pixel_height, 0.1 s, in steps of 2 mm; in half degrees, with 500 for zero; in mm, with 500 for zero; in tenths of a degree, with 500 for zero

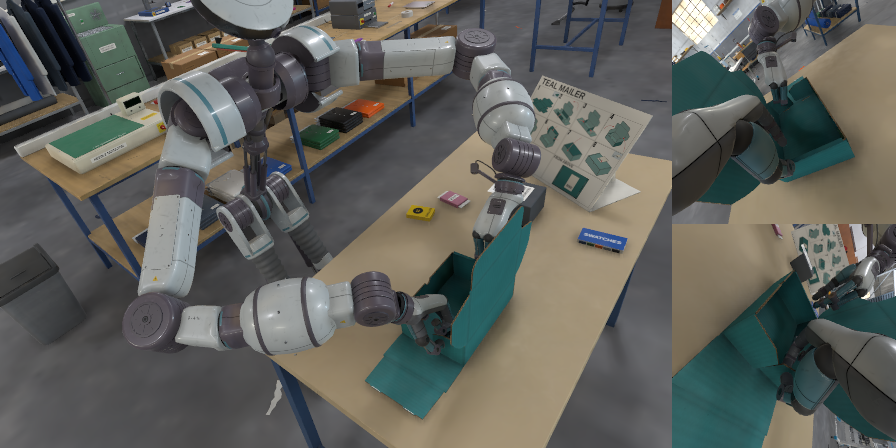R 108 829 605, 35 88 -31, 67 -1 74, 0, tips 23 46 133, 29 67 136, 9 56 79. L 250 766 792, 0 99 -11, 57 9 82, 15, tips 21 -33 153, 23 -82 155, 9 -55 88. Base. Camera 1673, -10 60 80, 99 17 0

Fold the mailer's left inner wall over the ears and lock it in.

R445344422500500500501t500497500i499504500m500500500 L476261462501506493503t500502500i499496500m500500503 B500500500
